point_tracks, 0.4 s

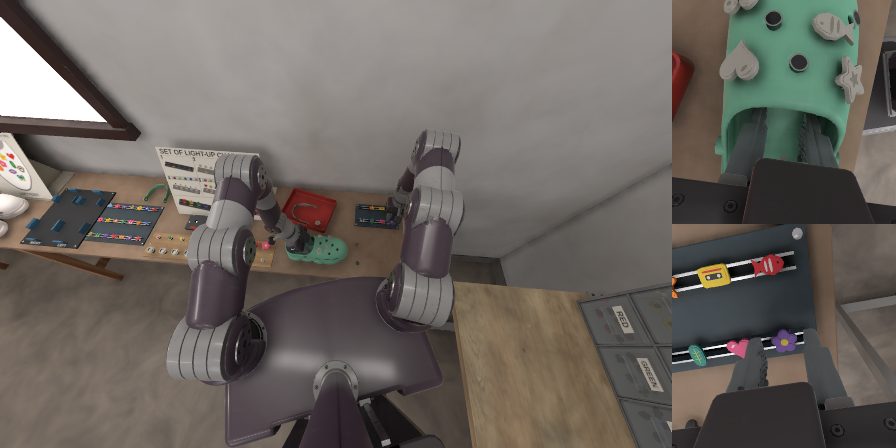R 251 -26 980, 0 48 88, 100 8 -4, 34. L -105 98 907, 42 47 78, -8 87 -48, 30. Base. Head -13 61. Camera 893, 0 -48 -88
0: (399.4, 201.6, 0.875)
1: (386.2, 216.6, 0.981)
2: (398.6, 217.6, 0.979)
10: (292.2, 234.4, 0.814)
11: (308.2, 253.0, 0.895)
12: (309.9, 241.5, 0.919)
base: (0.000, 0.000, 0.000)
head: (-0.228, 1.063)

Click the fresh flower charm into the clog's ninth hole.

0: (399.1, 203.2, 0.879)
1: (386.0, 217.9, 0.986)
2: (398.4, 218.8, 0.983)
10: (292.3, 234.6, 0.815)
11: (308.3, 253.0, 0.896)
12: (310.0, 241.6, 0.920)
